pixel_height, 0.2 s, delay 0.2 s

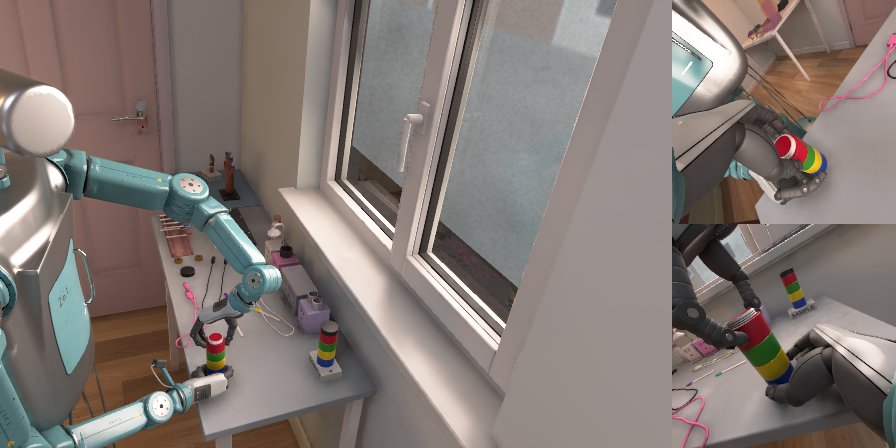R -199 966 943, -5 37 93, 100 0 5, 24, tips 14 20 124, 14 73 125, 6 45 63. L -200 880 947, 0 100 0, 99 0 11, 36, tips 16 -21 124, 24 -73 125, 6 -73 125. Base. Camera 980, 5 49 87, 99 -11 0

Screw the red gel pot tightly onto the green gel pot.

R215367014500500500485t502527492i504474492m500500500 L215340100500553500485t502468489i498516496m500517494 B500500500
